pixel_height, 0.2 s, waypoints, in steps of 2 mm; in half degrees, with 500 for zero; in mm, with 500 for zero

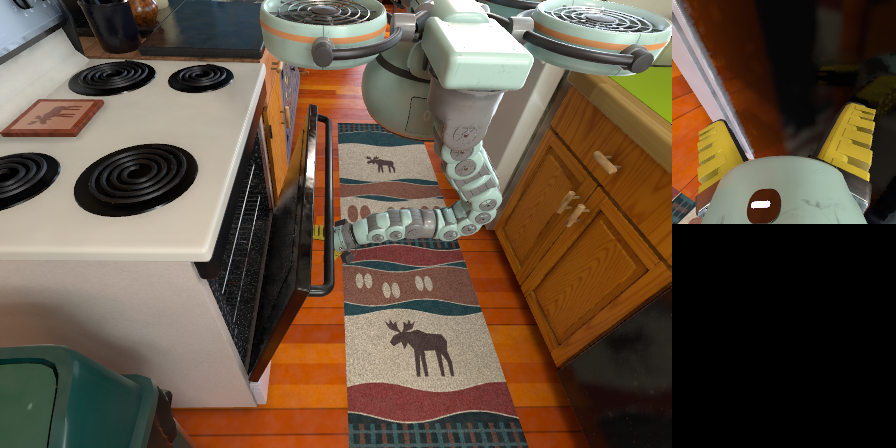R -38 746 616, -90 43 -1, -43 -90 -1, 87. Camera 1365, 2 73 69, 100 -3 0

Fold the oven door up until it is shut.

R300242316500500495499
